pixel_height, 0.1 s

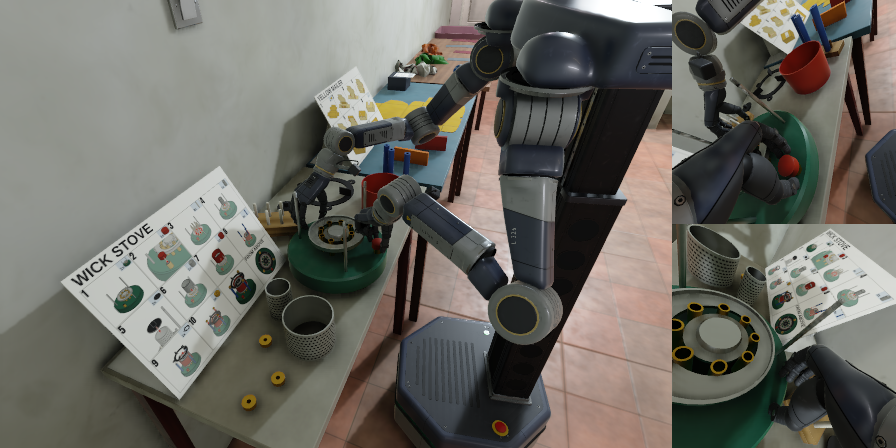R -93 631 874, -1 100 -1, -80 -2 -60, 40, tips 15 19 124, 21 74 125, 4 75 125, -12 75 122, -28 77 109. L 81 612 748, 0 100 0, 37 0 -93, 36, tips 15 -21 125, 23 -72 126, 6 -72 125, -10 -40 66, -22 -39 60. Base. Camera 700, -3 59 80, 100 4 0

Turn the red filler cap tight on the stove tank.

R312222063500500500501t499500501i500500499m500500500r500500500l500501499 L376241087500504500489t500494500i500506500m500505500r500500500l500500500 B500500500
